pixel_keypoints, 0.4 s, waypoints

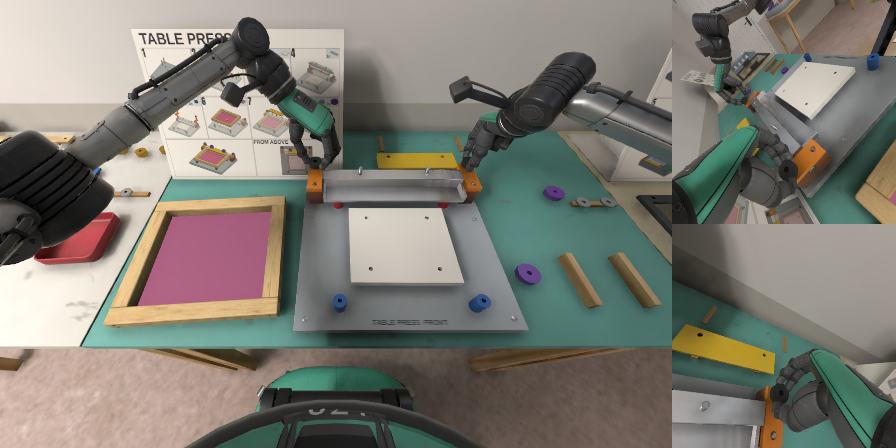R 286 -134 523, -2 58 81, 35 -76 55, 20, tips 14 30 124, 24 66 125, 5 64 125, -10 42 56, -22 41 51. L -45 -136 525, -1 58 82, -97 -21 14, 21, tips 15 -29 124, 24 -66 125, 6 -64 125, -10 -42 56, -22 -42 51. Base. Head 0 46. Camera 441, 0 -57 -82

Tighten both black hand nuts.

R663322499627407513635401487t504521493i499489496m500490496r500501500l501500500 L474322500474399505482408494t501479493i498511496m500509497r500499499l500500500 B500500500
